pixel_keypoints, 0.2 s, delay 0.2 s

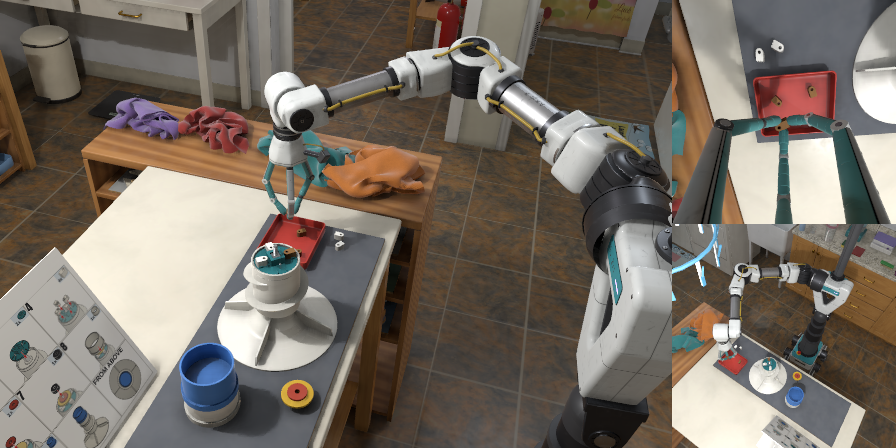R -105 -28 1442, -3 78 63, -78 37 -50, 11, tips 0 -12 199, 10 6 198, -11 6 199. Base. Camera 979, 4 -77 -63

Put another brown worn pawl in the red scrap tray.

R453442528457502525450506529t500510497i491493497m511490495 B500500500
